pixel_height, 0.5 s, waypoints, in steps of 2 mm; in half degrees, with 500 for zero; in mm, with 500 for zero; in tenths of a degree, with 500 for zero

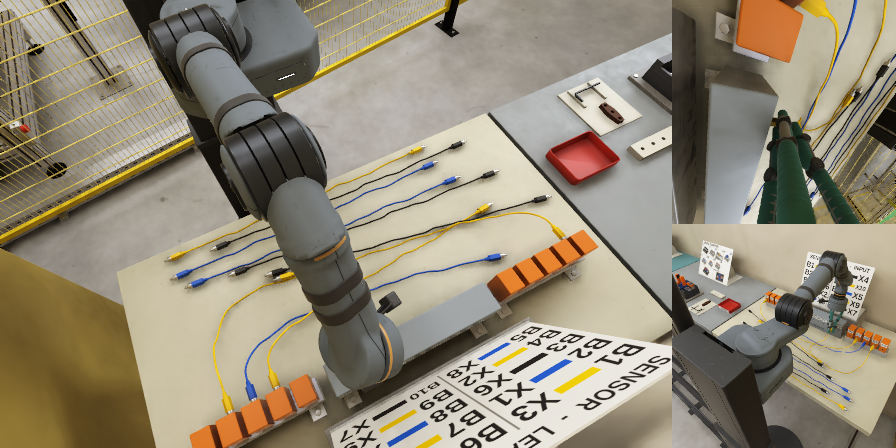R -16 750 134, -11 97 23, -99 -13 6, 19. Base. Camera 1683, -3 89 45, 100 4 0

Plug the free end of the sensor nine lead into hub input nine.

R340333467501500500491 B500500500
